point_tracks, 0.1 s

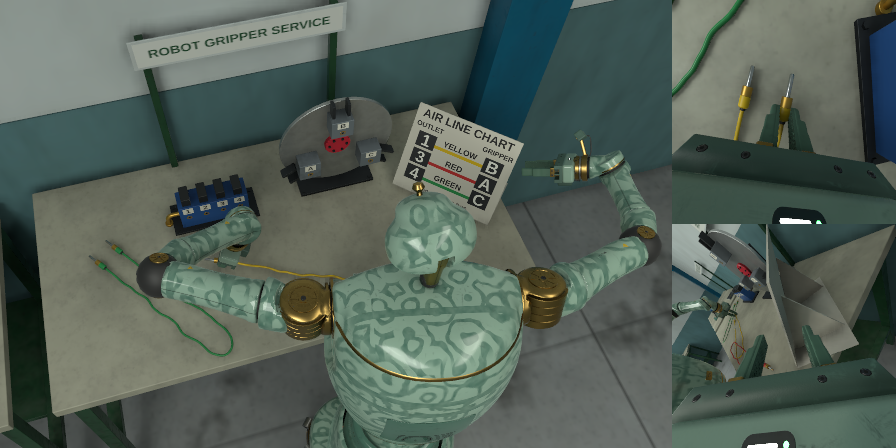R 516 -150 1835, -91 -2 41, 39 -38 84, 50. L -300 96 1821, -36 45 82, 12 -85 52, 14. Base. Camera 1647, 3 -52 -85
0: (574.2, 166.8, 1.786)
1: (525.1, 171.4, 1.805)
2: (529.0, 163.3, 1.864)
10: (233.2, 239.9, 1.723)
11: (223.7, 253.5, 1.830)
12: (221.1, 264.6, 1.813)
base: (0.000, 0.000, 0.000)

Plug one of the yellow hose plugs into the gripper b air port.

0: (574.3, 166.9, 1.785)
1: (525.2, 171.5, 1.805)
2: (529.1, 163.4, 1.864)
10: (232.6, 236.0, 1.707)
11: (222.4, 252.2, 1.811)
12: (220.8, 258.8, 1.800)
